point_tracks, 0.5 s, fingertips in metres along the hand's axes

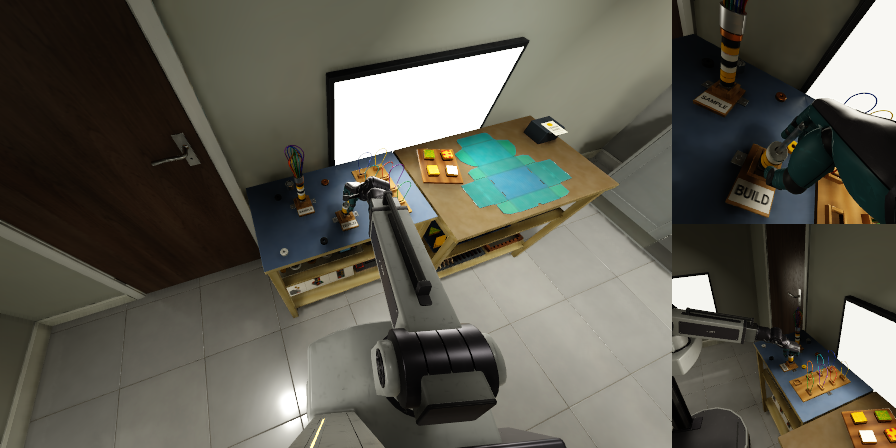R 43 -82 1012, -21 58 79, -25 -81 53, 25, tips 16 15 122, 15 78 123, 7 34 78, -8 30 71, -18 31 63. Base. Camera 892, 0 -55 -84
0: (353.7, 181.0, 0.917)
1: (347.3, 206.9, 1.000)
2: (344.1, 198.1, 1.024)
3 thumb: (0.016, 0.015, 0.122)
4 index: (0.015, 0.078, 0.123)
5 middle: (0.007, 0.034, 0.078)
6 ring: (-0.008, 0.030, 0.071)
7 little: (-0.018, 0.031, 0.063)
base: (0.000, 0.000, 0.000)

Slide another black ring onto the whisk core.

0: (355.8, 174.9, 0.897)
1: (349.8, 202.3, 0.978)
2: (345.7, 192.9, 1.004)
3 thumb: (0.015, 0.013, 0.122)
4 index: (0.015, 0.081, 0.123)
5 middle: (0.006, 0.035, 0.085)
6 ring: (-0.009, 0.031, 0.077)
7 little: (-0.018, 0.032, 0.069)
